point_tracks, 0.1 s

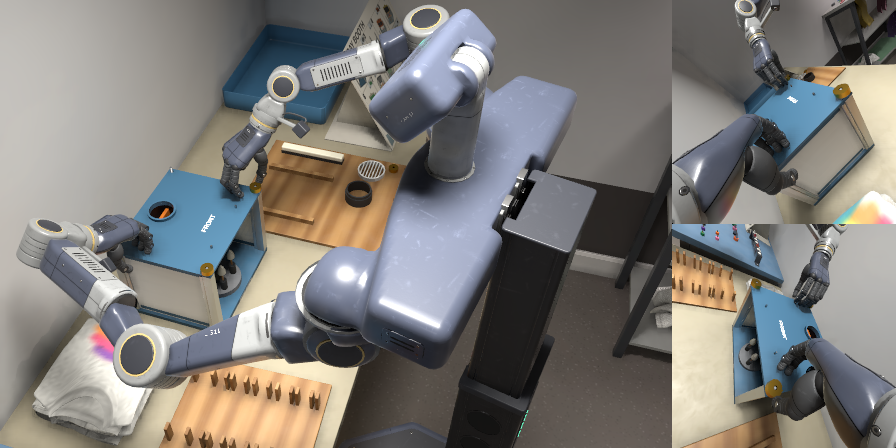R -187 -82 1525, 0 69 72, -81 42 -40, 37, tips 10 19 124, 24 72 125, 7 72 125, -10 40 66, -21 39 60. L -390 66 1395, 11 54 83, -53 74 -41, 34, tips 15 -22 124, 21 -71 125, 4 -71 125, -12 -72 121, -27 -73 109. Base. Camera 2055, 0 -69 -72
0: (242.4, 141.3, 1.438)
1: (259.1, 179.4, 1.537)
2: (235.9, 190.1, 1.513)
3: (0.010, 0.019, 0.124)
4: (0.024, 0.072, 0.125)
5: (0.007, 0.072, 0.125)
6: (-0.010, 0.040, 0.066)
7: (-0.021, 0.039, 0.060)
10: (112.7, 223.7, 1.295)
11: (126.7, 267.3, 1.384)
12: (144.5, 246.3, 1.406)
13: (0.015, -0.022, 0.124)
14: (0.021, -0.071, 0.125)
15: (0.004, -0.071, 0.125)
16: (-0.012, -0.072, 0.121)
17: (-0.027, -0.073, 0.109)
base: (0.000, 0.000, 0.000)

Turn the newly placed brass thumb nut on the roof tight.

0: (244.5, 144.8, 1.431)
1: (261.4, 183.0, 1.529)
2: (238.1, 193.9, 1.506)
3: (0.017, 0.018, 0.125)
5: (0.007, 0.071, 0.126)
10: (113.9, 225.8, 1.301)
11: (127.1, 270.1, 1.388)
12: (145.4, 248.9, 1.411)
15: (0.003, -0.073, 0.127)
